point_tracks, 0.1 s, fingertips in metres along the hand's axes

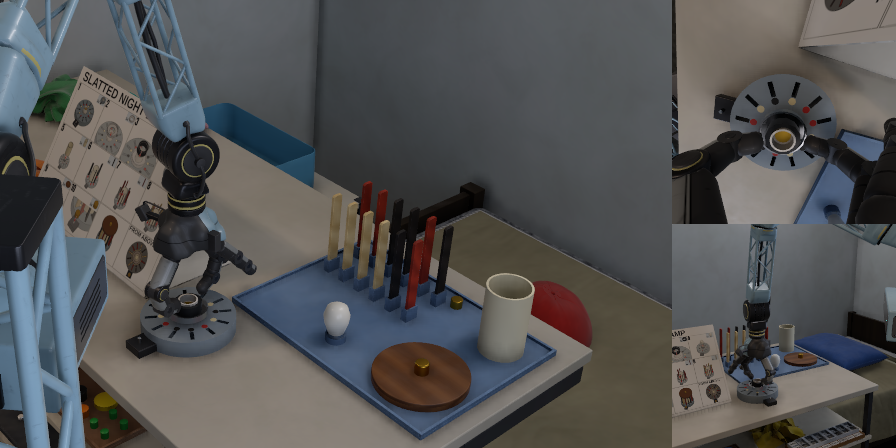R -246 126 1732, -5 86 50, 57 -38 73, 48, tips 0 -37 158, 30 125 157, 0 34 160, -30 125 156. Base. Camera 1053, 5 -86 -51
0: (186.4, 236.7, 1.672)
1: (173.7, 307.5, 1.707)
2: (201.1, 289.6, 1.756)
3 thumb: (0.000, -0.037, 0.158)
4 index: (0.030, 0.125, 0.157)
5 middle: (0.000, 0.034, 0.160)
6 ring: (-0.030, 0.125, 0.156)
base: (0.000, 0.000, 0.000)

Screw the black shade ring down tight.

0: (186.5, 236.7, 1.672)
1: (174.3, 307.1, 1.708)
2: (200.6, 290.0, 1.755)
3 thumb: (0.000, -0.035, 0.158)
5 middle: (0.000, 0.031, 0.160)
6 ring: (-0.030, 0.126, 0.156)
